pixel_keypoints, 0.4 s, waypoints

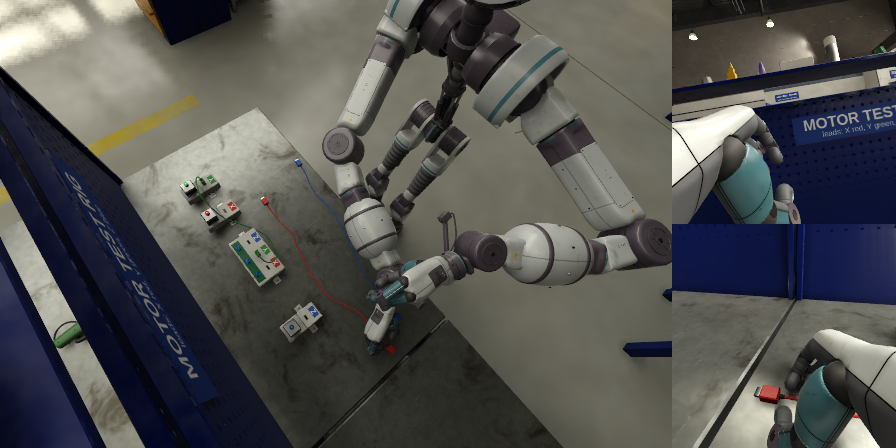R 165 396 1055, 29 70 65, -75 59 -30, 14, tips 25 34 133, 26 82 135, 9 54 93. L 82 150 707, -80 35 50, 41 -30 86, 18, tips 24 -32 133, 25 -85 135, 9 -55 92. Base. Camera 1969, 8 -38 -92

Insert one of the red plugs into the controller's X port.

R541650503551673502546681505t499504500i501493500m500500500 L586579499538593503532607495t500501500i500500500m500500500 B500500500
